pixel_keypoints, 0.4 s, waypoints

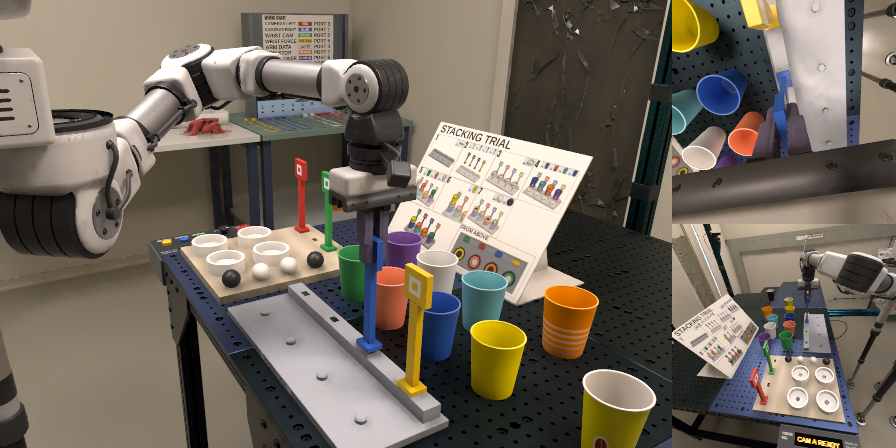R 50 39 763, 0 94 34, -87 17 -47, 9. Base. Camera 492, 1 -94 -35

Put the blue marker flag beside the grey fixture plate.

R536423503540546500529550506 B500500500
